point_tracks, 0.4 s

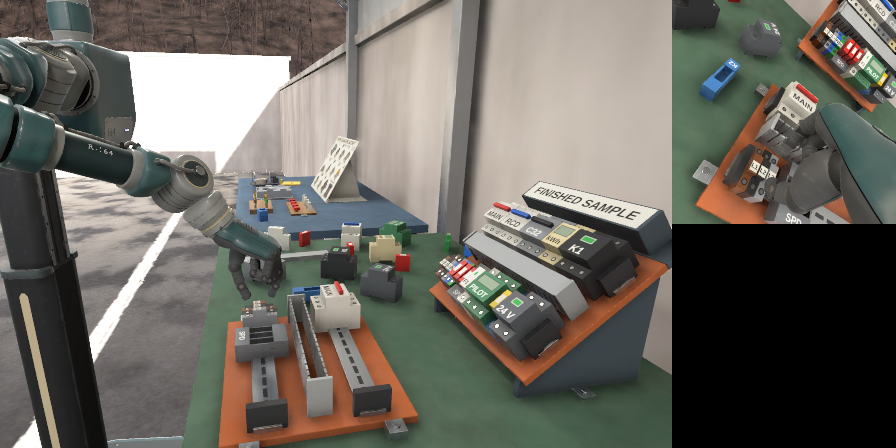R -132 116 707, 1 96 28, 97 -7 23, 16, tips 16 25 124, 16 68 126, 6 45 63, -10 43 56, -21 41 51. Base. Camera 390, 0 -96 -27
0: (254.1, 223.3, 0.674)
1: (247.7, 291.2, 0.703)
2: (268.9, 288.9, 0.711)
3: (0.016, 0.025, 0.124)
4: (0.016, 0.068, 0.126)
5: (0.006, 0.045, 0.063)
6: (-0.010, 0.043, 0.056)
7: (-0.021, 0.041, 0.051)
base: (0.000, 0.000, 0.000)

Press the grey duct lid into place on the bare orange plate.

0: (263.5, 205.8, 0.760)
1: (254.8, 268.8, 0.780)
2: (277.7, 263.4, 0.807)
3: (0.015, 0.016, 0.124)
4: (0.016, 0.077, 0.126)
5: (0.006, 0.044, 0.073)
6: (-0.010, 0.041, 0.062)
7: (-0.022, 0.039, 0.057)
